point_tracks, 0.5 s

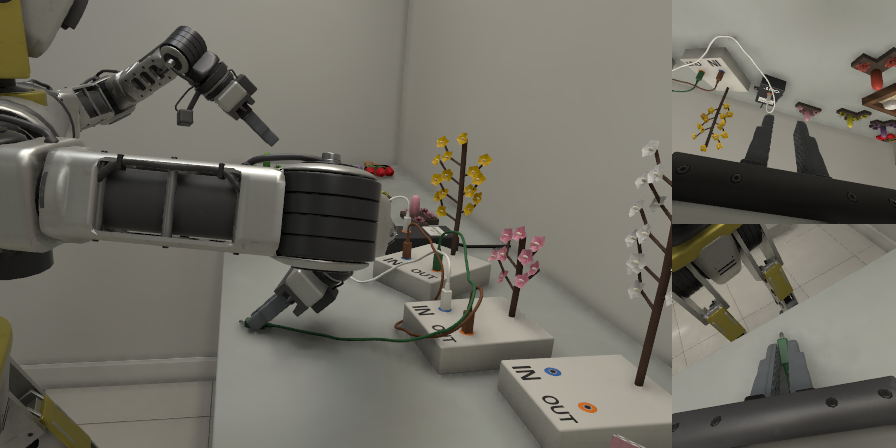R -109 134 820, -73 61 31, 17 -28 95, 11. L -124 -160 1059, 64 64 43, -33 -28 90, 25. Base. Camera 385, 4 -96 -29
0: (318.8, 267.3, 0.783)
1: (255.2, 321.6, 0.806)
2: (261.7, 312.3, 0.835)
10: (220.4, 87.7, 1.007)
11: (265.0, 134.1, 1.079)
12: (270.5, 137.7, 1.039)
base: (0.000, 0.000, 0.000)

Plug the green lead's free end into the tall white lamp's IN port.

0: (340.4, 196.7, 0.729)
1: (286.8, 265.1, 0.768)
2: (289.9, 258.3, 0.786)
10: (220.5, 87.7, 1.007)
11: (265.1, 134.1, 1.079)
12: (270.5, 137.7, 1.039)
